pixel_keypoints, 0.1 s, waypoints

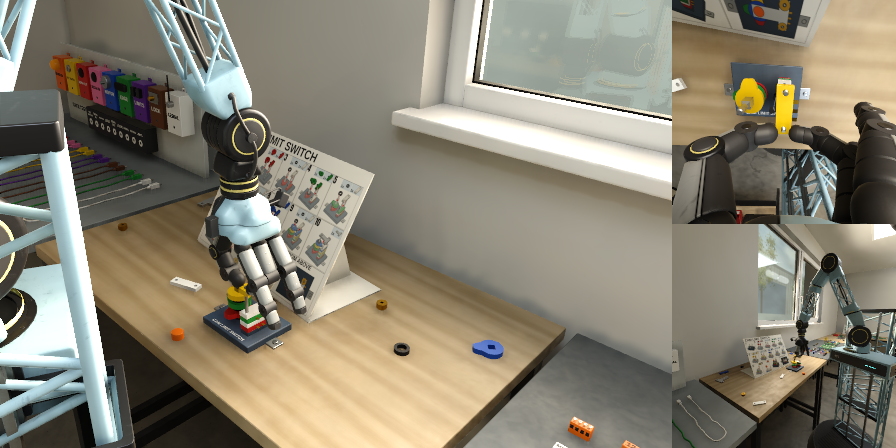R -153 110 994, -1 90 43, 73 30 -61, 13, tips 0 -20 158, 30 99 175, 0 16 160, -30 104 172. Camera 636, 3 -90 -43

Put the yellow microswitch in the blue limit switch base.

R406517509407606505414613513t500502499i500501500m500495498r500500500
